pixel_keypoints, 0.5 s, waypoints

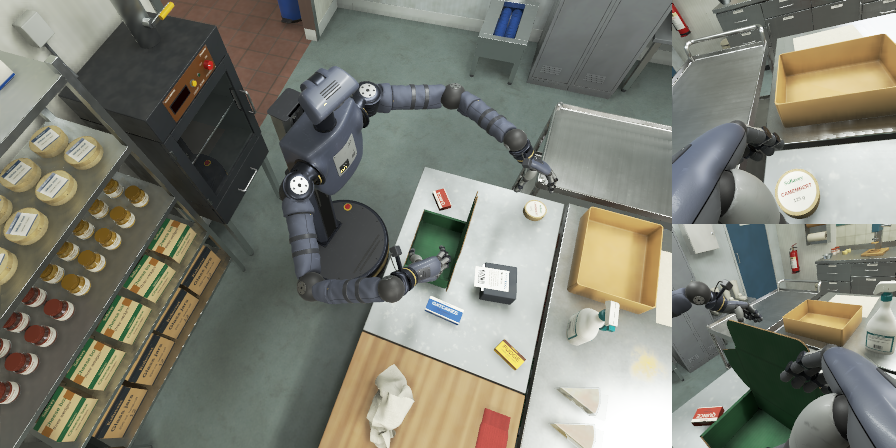R 280 83 1243, 16 -37 91, 98 -6 -19, 73, tips 15 4 125, 21 91 126, 4 92 125, -12 95 122, -28 97 106. L 715 -124 1452, 7 75 66, -99 -1 12, 96, tips 15 12 123, 21 -105 124, 4 -105 125, -13 -106 122, -28 -104 102. Base. Camera 1483, -11 -44 -89

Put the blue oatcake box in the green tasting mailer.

R578572567571582566594553563t500496500i500502500m500501500r500500500l500498501 L713418541689457538719457539t500500500i500500500m500499500l500500501 B500500500
